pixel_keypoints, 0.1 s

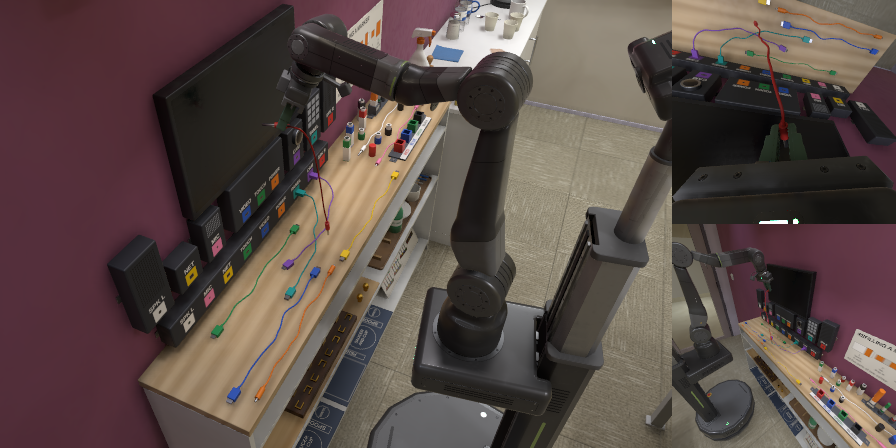R -118 -227 1224, -42 64 65, -11 67 -73, 11. Base. Camera 1113, 0 -74 -67

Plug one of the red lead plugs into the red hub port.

R469282500451341502448347509
